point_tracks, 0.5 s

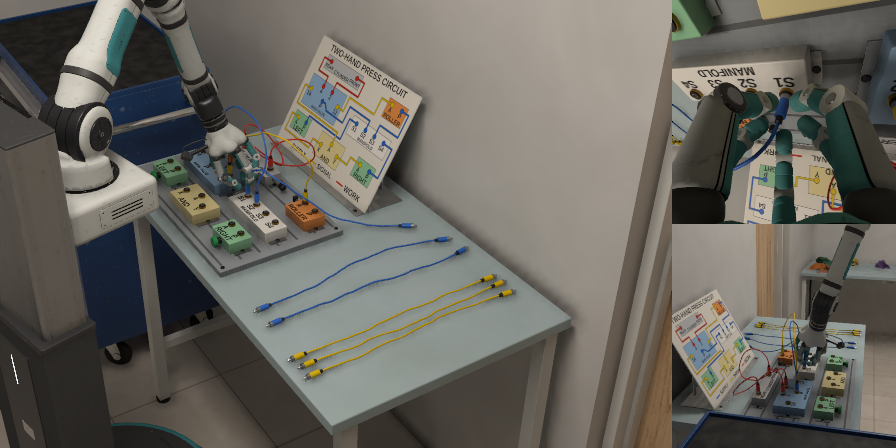R -228 -108 2428, 36 83 43, 52 -56 65, 29, tips 0 -22 146, 21 -7 146, 13 17 147, -14 19 147, -23 -7 147. Base. Camera 1346, 0 -83 -55
0: (221.6, 136.4, 2.377)
1: (235.9, 184.2, 2.412)
2: (247.5, 173.7, 2.443)
3: (0.000, -0.022, 0.146)
4: (0.021, -0.007, 0.146)
5: (0.013, 0.017, 0.147)
6: (-0.014, 0.019, 0.147)
7: (-0.023, -0.007, 0.147)
base: (0.000, 0.000, 0.000)

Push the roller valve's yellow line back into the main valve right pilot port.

0: (219.0, 136.1, 2.378)
1: (233.2, 184.0, 2.413)
2: (244.9, 173.4, 2.445)
4: (0.022, -0.007, 0.147)
5: (0.013, 0.018, 0.147)
6: (-0.014, 0.018, 0.147)
7: (-0.022, -0.007, 0.147)
